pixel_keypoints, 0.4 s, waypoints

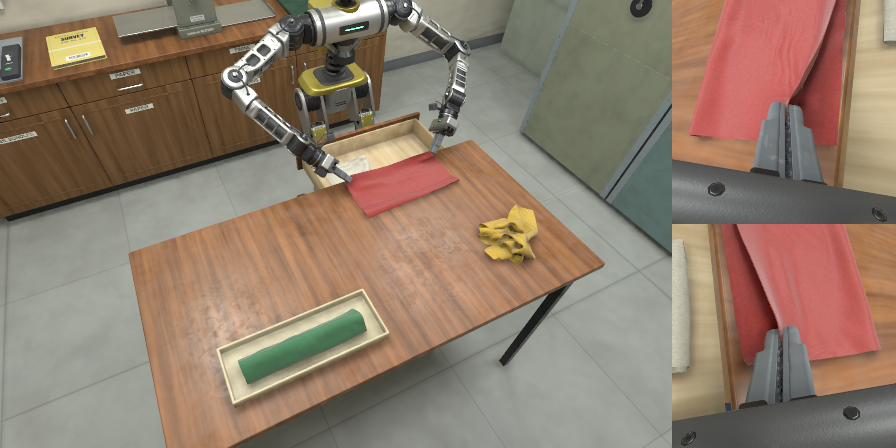R 41 -156 1455, 79 49 35, 34 13 -93, 2. L 359 -271 1553, -39 92 -2, -34 -12 93, 2. Base. Camera 1845, 1 -65 -76

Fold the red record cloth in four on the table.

R482402501507430512512432494 L608344503592388513599388495 B500500500
